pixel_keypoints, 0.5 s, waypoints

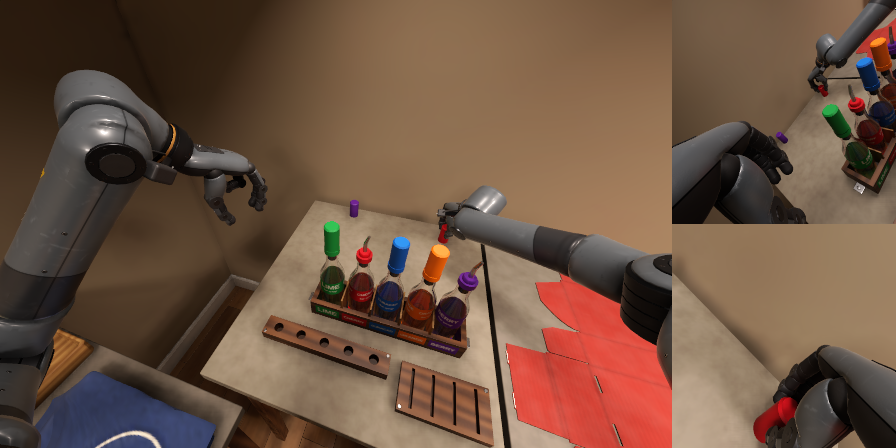R 348 19 823, 0 72 70, 13 -69 71, 23, tips 16 26 123, 25 65 125, 6 66 124, -13 40 60. L -166 -26 463, 3 73 68, -66 53 -53, 37, tips 17 -20 124, 26 -73 125, 6 -73 125, -13 -40 66. Base. Head 8 41. Camera 603, 0 -75 -66

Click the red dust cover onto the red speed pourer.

R620454465609506475607495463t502518495i499490497m500492497r500502497 L384383500392490497421464503t500500500i500499500m500500500r500500500 B500500500 E501500
